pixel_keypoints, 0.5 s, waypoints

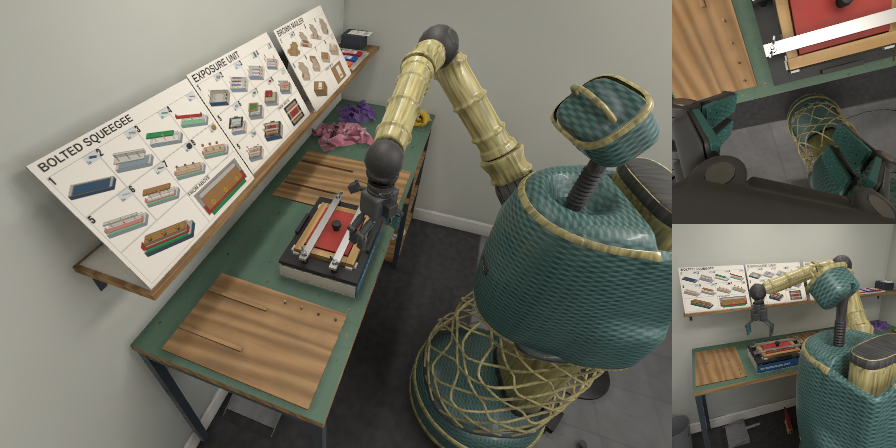R 101 28 950, -2 74 67, 77 -42 48, 112. Camera 937, 2 -74 -68

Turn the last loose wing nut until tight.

done
